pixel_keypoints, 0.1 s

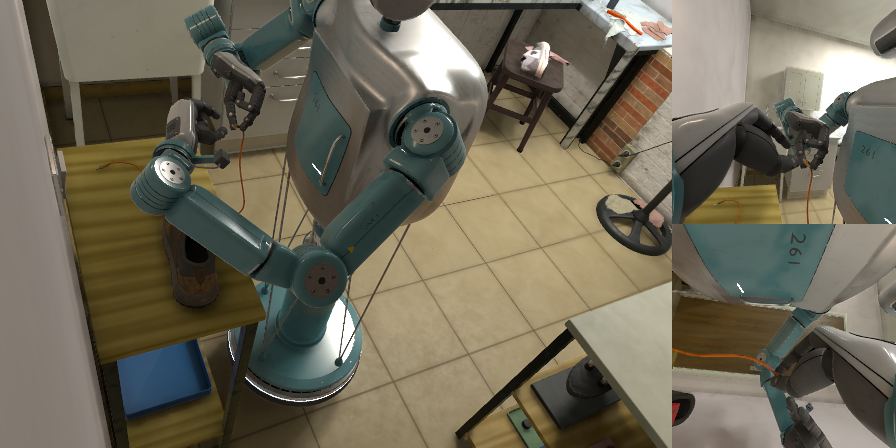R -187 -193 1037, -15 97 -20, 97 11 -21, 0, tips 15 38 124, 17 55 125, 6 45 63. L -213 -182 970, 40 -13 91, 43 90 -6, 6, tips 15 -32 125, 15 -62 126, 6 -43 74. Base. Camera 1010, 23 -65 -73

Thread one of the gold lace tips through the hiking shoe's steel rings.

R410280506391366521403368518t502510497i501491497m500500500 L331351515373376518369361519t500500500i499500500m500500500 B500500500
